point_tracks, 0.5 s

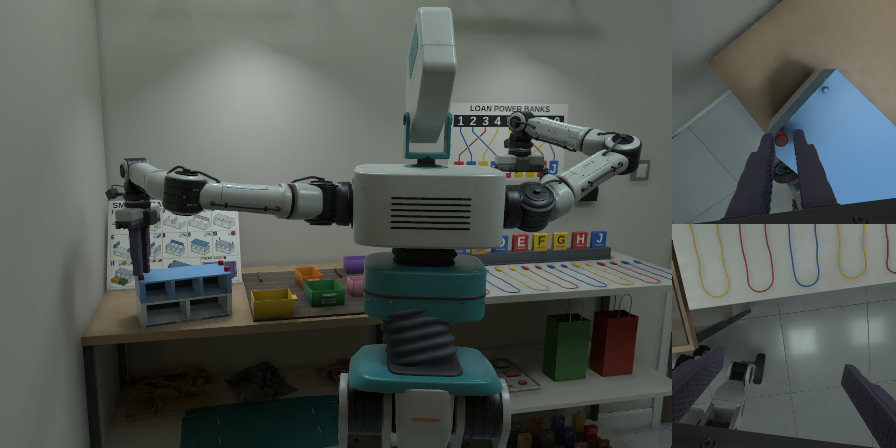R 526 -36 1698, -1 98 19, 100 2 -5, 128. L -506 119 1509, -1 98 18, 27 -18 95, 21. Base. Camera 1416, 1 -98 -19
0: (517.5, 169.6, 1.676)
1: (489.2, 210.1, 1.702)
2: (540.5, 211.1, 1.694)
10: (137.9, 223.2, 1.487)
11: (145.0, 266.7, 1.528)
12: (135.9, 270.6, 1.490)
base: (0.000, 0.000, 0.000)

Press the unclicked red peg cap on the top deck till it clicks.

0: (517.5, 169.7, 1.676)
1: (489.1, 210.2, 1.703)
2: (540.4, 211.1, 1.695)
10: (141.4, 226.9, 1.501)
11: (148.3, 269.9, 1.542)
12: (139.4, 273.8, 1.504)
